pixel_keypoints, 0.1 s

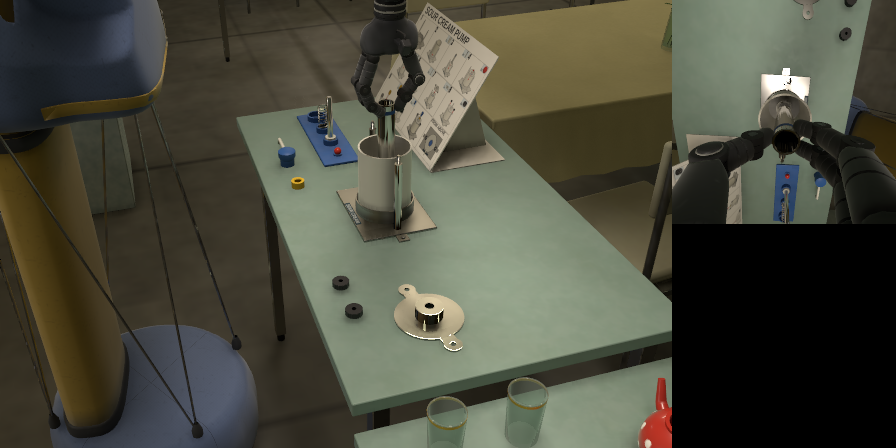R 103 -238 1489, 2 83 55, -96 17 -22, 24, tips 0 -24 176, 15 21 177, -15 25 178. Base. Camera 876, -3 -83 -55

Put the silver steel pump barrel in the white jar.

R551255513557339511543343513t500524490i500483493m500479492 B500500500
